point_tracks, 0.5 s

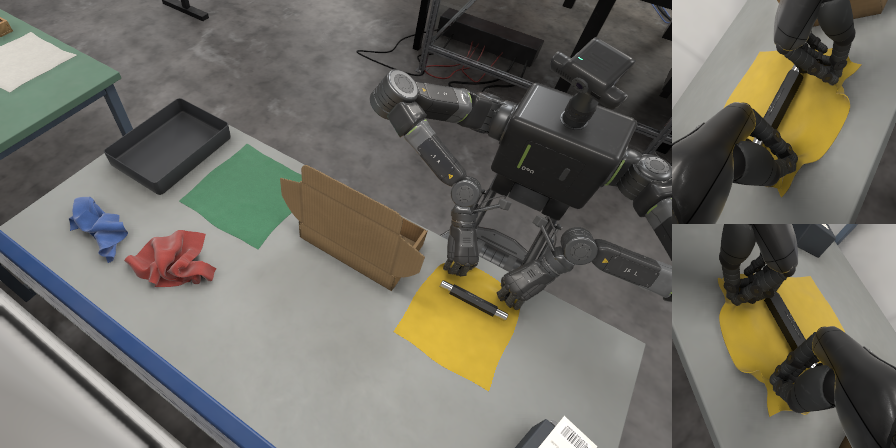R 333 121 1199, -3 60 80, 2 80 -60, 0, tips 15 43 123, 23 48 125, 6 46 125, -12 47 122, -27 49 110. L 440 182 1158, -5 60 80, 93 -26 26, 0, tips 14 -40 125, 21 -45 124, 8 -51 126, -13 -47 122, -28 -49 110. Base. Camera 1883, 3 -59 -80
0: (471.7, 242.7, 1.104)
1: (458.6, 265.1, 1.205)
2: (460.0, 271.5, 1.193)
3: (0.015, 0.043, 0.123)
4: (0.023, 0.048, 0.125)
5: (0.006, 0.046, 0.125)
6: (-0.012, 0.047, 0.122)
7: (-0.027, 0.049, 0.110)
10: (523.1, 269.5, 1.062)
11: (508.4, 292.3, 1.160)
12: (501.9, 294.6, 1.155)
13: (0.014, -0.040, 0.125)
14: (0.021, -0.045, 0.124)
15: (0.008, -0.051, 0.126)
16: (-0.013, -0.047, 0.122)
17: (-0.028, -0.049, 0.110)
base: (0.000, 0.000, 0.000)

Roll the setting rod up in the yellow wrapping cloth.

0: (473.0, 240.0, 1.087)
1: (459.9, 262.6, 1.188)
2: (461.3, 269.1, 1.177)
3: (0.018, 0.071, 0.108)
4: (0.018, 0.030, 0.116)
5: (0.005, 0.038, 0.120)
7: (-0.028, 0.050, 0.109)
10: (524.7, 267.7, 1.047)
11: (510.4, 290.5, 1.146)
12: (503.8, 292.9, 1.141)
13: (0.019, -0.075, 0.108)
14: (0.019, -0.029, 0.116)
15: (0.005, -0.039, 0.120)
17: (-0.027, -0.050, 0.110)
